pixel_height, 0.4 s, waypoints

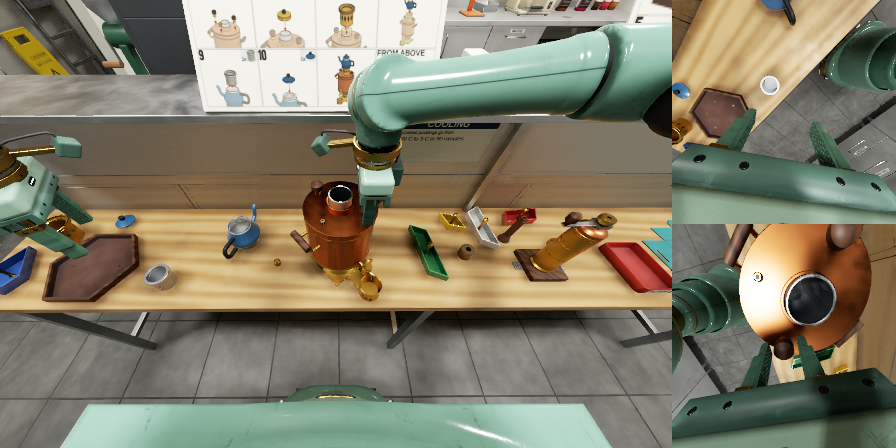R 61 328 293, 1 100 0, 0 0 100, 36. L -449 317 230, 0 100 -1, 50 -1 -86, 75. Base. Head 0 52. Camera 600, 0 78 62, 100 0 0

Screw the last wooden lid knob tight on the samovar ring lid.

R366210271500500500464 L078232283500500500500 B500500500
